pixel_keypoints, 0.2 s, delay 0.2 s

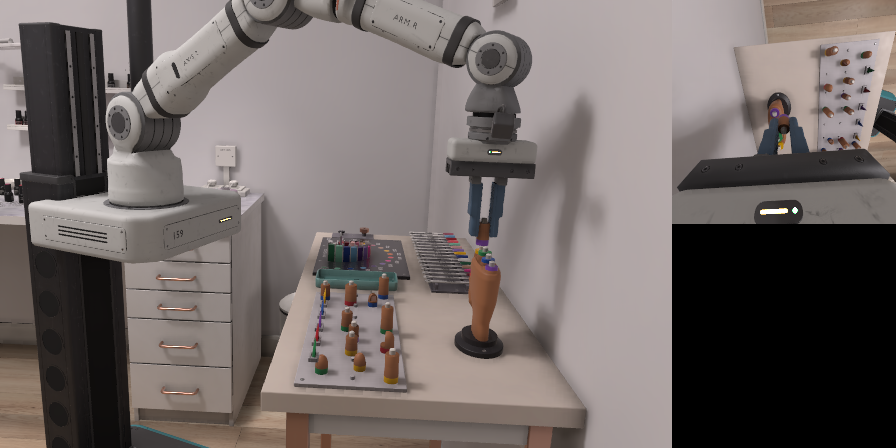R 205 5 791, -4 97 22, -100 -5 4, 15. Base. Camera 361, 3 -97 -22

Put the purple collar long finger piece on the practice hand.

R665392506664521506649520505
